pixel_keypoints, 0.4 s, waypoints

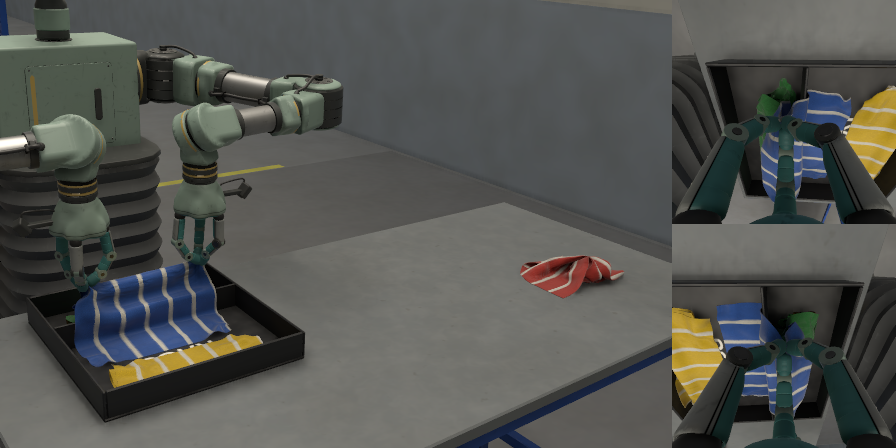R -416 95 1300, -7 92 38, -11 -39 92, 2, tips 0 -5 146, 6 7 146, -10 6 143. L -245 60 1422, -7 92 38, 91 21 -35, 0, tips 0 4 146, 6 -8 146, -7 -1 141. Base. Camera 655, 4 -94 -34

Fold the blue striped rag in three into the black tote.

R245486497247596489251578505t500525483i471479474m522487483 L365456497376554494355545500t500476483i471521475m520508485 B500500500
